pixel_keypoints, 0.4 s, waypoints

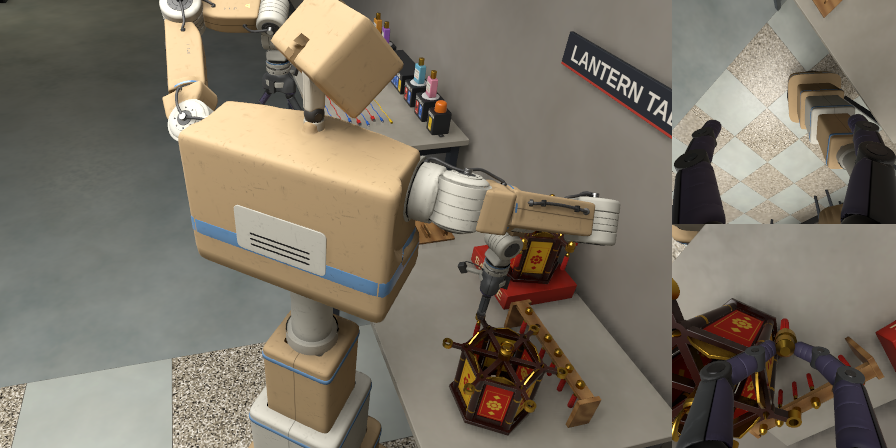R 379 225 1399, -4 79 62, 44 -54 72, 15, tips 0 -15 146, 0 17 146. L -148 -267 1448, -3 79 62, 90 29 -33, 126, tips 0 75 146, 0 -74 147. Base. Camera 1231, 2 -79 -62

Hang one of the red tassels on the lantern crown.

R655577500642638495647618504t500490500i500509500 L442286500468359500421341500 B500500500
